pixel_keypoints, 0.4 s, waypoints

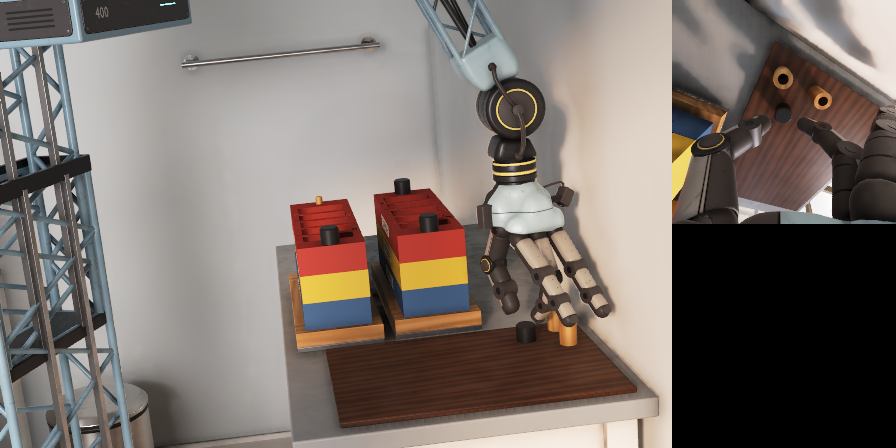R 265 111 1447, 11 97 20, 50 12 -86, 35, tips 0 -30 175, 30 122 160, 0 28 178, -30 125 157. Base. Camera 537, -9 -97 -24

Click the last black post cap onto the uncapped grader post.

R679519505673636506700648503t500500500i500504496m500500500r500500500 B500500500
